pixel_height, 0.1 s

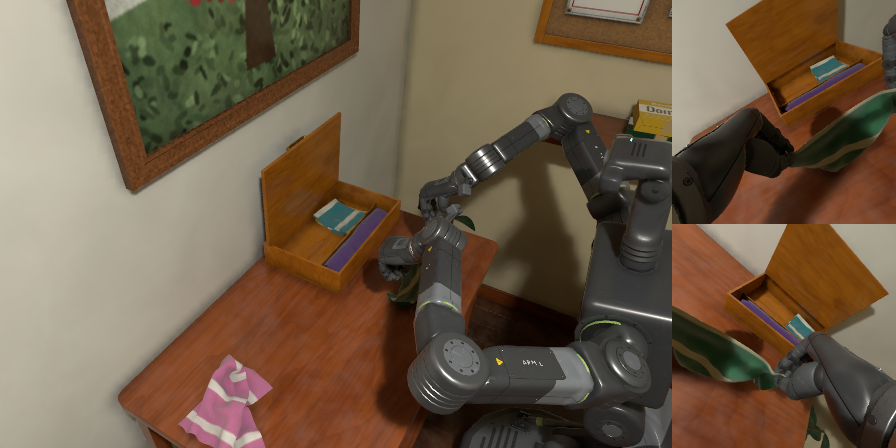R 253 805 1035, -1 100 -2, -90 0 44, 0, tips 15 38 124, 21 50 126, 4 48 125, -12 47 122, -28 49 110. L 152 805 849, 10 97 21, 83 3 -55, 0, tips 15 -34 124, 21 -47 124, 4 -45 125, -13 -47 121, -28 -49 109. Camera 982, 0 62 78, 100 0 0

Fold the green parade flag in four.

R438212193499499500500t503519492i498487495m501495498r500501500l500500500 L408260193500500501500t502482494i499508497m501503499r500500500l500500500
